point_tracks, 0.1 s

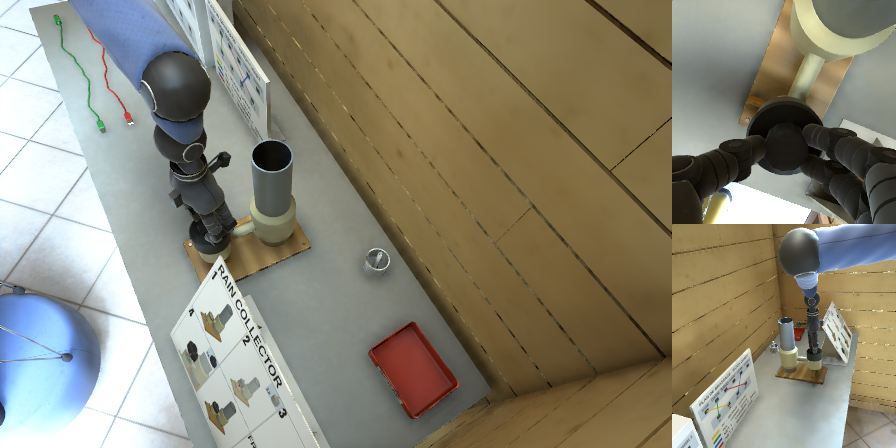R -269 -3 872, -12 49 86, 76 60 -24, 30, tips 0 -27 176, 15 26 177, -15 26 177. Base. Camera 971, 12 -49 -87
0: (195.7, 189.2, 0.768)
1: (197.4, 214.3, 0.878)
2: (213.9, 228.9, 0.866)
3: (0.000, -0.027, 0.176)
4: (0.015, 0.026, 0.177)
5: (-0.015, 0.026, 0.177)
base: (0.000, 0.000, 0.000)

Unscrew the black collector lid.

0: (196.1, 189.1, 0.768)
1: (198.1, 218.8, 0.872)
2: (214.0, 224.0, 0.870)
3: (0.000, 0.001, 0.164)
4: (0.015, 0.005, 0.169)
5: (-0.015, 0.005, 0.170)
